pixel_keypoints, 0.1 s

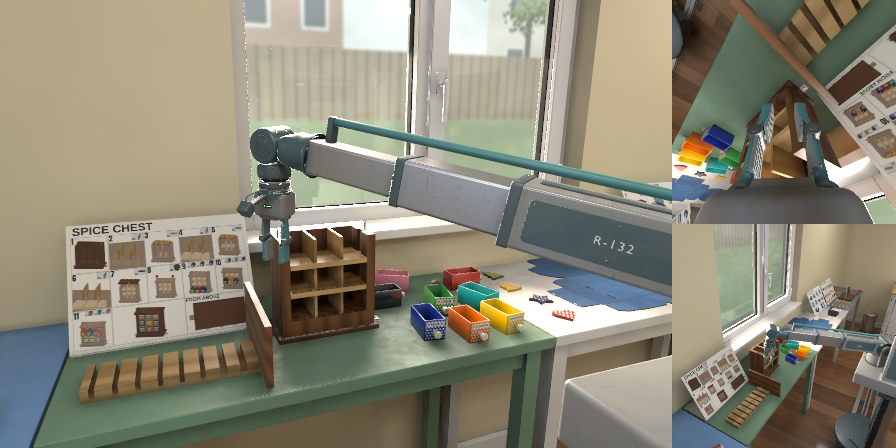R -126 62 970, -2 95 30, -90 -15 41, 27. Base. Camera 1318, 0 -97 -23

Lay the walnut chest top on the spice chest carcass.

R426478502440562506417561488 B500500500
